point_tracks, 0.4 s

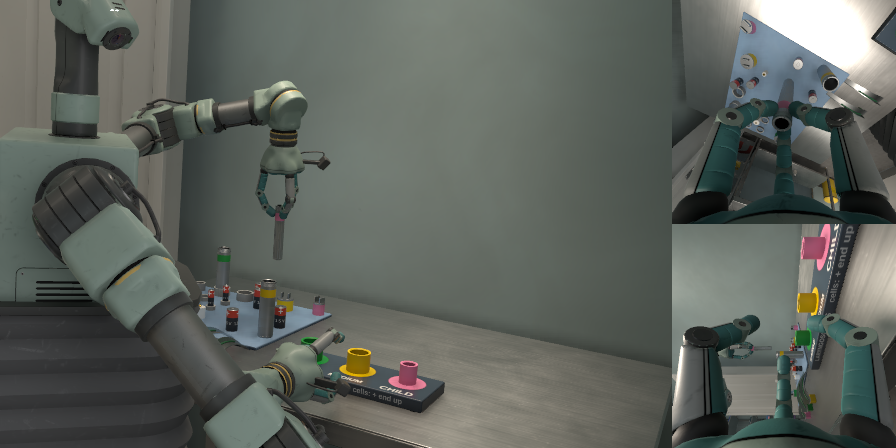R -17 221 1314, 45 -10 89, -52 78 35, 61, tips 0 -39 146, 33 19 146, -33 19 146. L -122 -28 1723, -6 95 30, 47 29 -83, 15, tips 0 15 146, 14 -8 146, -14 -8 146. Base. Camera 520, 8 -98 -16
0: (288.3, 374.2, 1.208)
1: (337.1, 337.1, 1.300)
2: (312.3, 372.2, 1.328)
3: (0.000, -0.039, 0.146)
4: (0.033, 0.019, 0.146)
5: (-0.033, 0.019, 0.146)
10: (281.7, 156.7, 1.687)
11: (282.7, 212.4, 1.708)
12: (276.2, 208.0, 1.737)
13: (0.000, 0.015, 0.146)
14: (0.014, -0.008, 0.146)
15: (-0.014, -0.008, 0.146)
base: (0.000, 0.000, 0.000)

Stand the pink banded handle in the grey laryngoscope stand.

0: (288.3, 374.2, 1.208)
1: (337.0, 337.0, 1.300)
2: (312.2, 372.2, 1.328)
4: (0.034, 0.019, 0.146)
5: (-0.034, 0.019, 0.146)
10: (314.4, 170.0, 1.596)
11: (313.6, 227.6, 1.622)
12: (309.2, 224.8, 1.640)
13: (0.000, 0.000, 0.138)
14: (-0.003, 0.002, 0.135)
15: (0.005, 0.002, 0.135)
